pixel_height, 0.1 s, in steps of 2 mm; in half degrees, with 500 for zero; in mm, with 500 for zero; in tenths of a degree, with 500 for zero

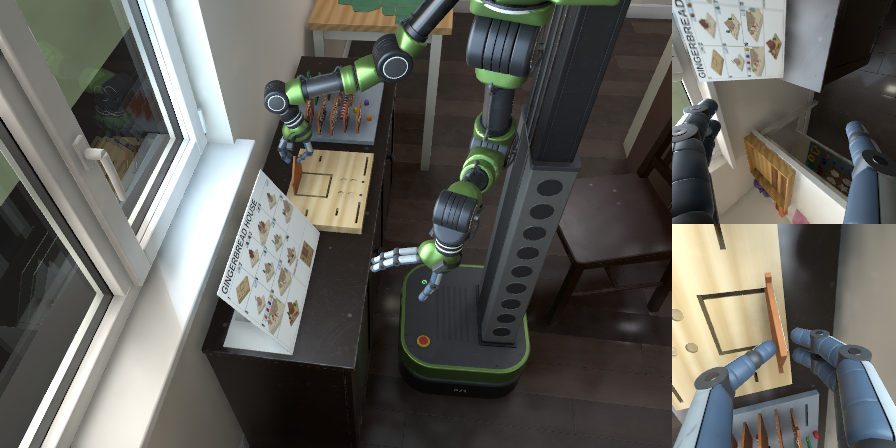R -196 1216 1320, -19 98 3, -97 -19 16, 16, tips 0 -17 145, 12 16 147, -12 16 147. L 92 1063 734, -68 73 -2, 72 67 -17, 126, tips 0 75 145, 12 -74 147, -12 -74 147. Base. Camera 2161, -4 76 65, 100 5 0

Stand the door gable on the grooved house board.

R294149486499506520499t500501500i500500500m500499500 L401279549500500500500 B500500500
